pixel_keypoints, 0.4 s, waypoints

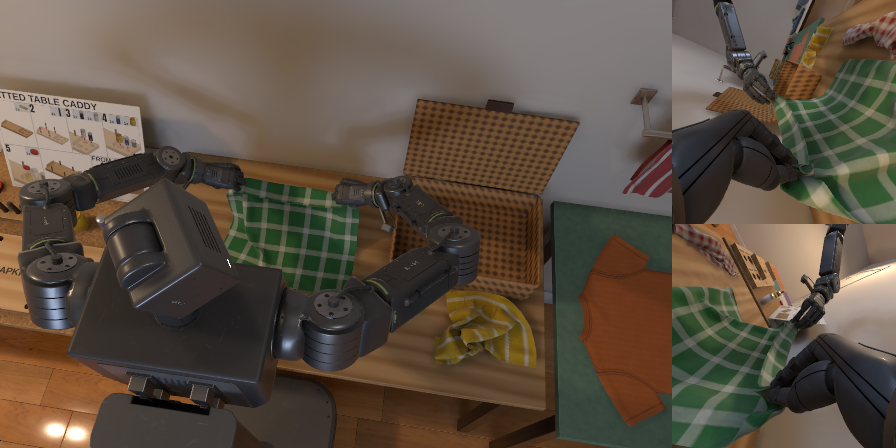R 14 -60 1427, -24 6 97, -96 -15 -23, 0, tips 13 32 105, 17 43 106, 7 41 106, -10 38 102, -23 40 92. L -254 -96 1444, 33 13 93, -93 -10 35, 0, tips 10 -32 105, 17 -40 105, 2 -41 106, -11 -38 102, -24 -40 92. Base. Camera 1420, 1 -45 -89

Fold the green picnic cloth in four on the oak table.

R517452525510457524503455524t503529485i499485493m497492496r500500500l500500500 L383425525403436523409437524t507472487i499514494m502508496r500499500l500499500
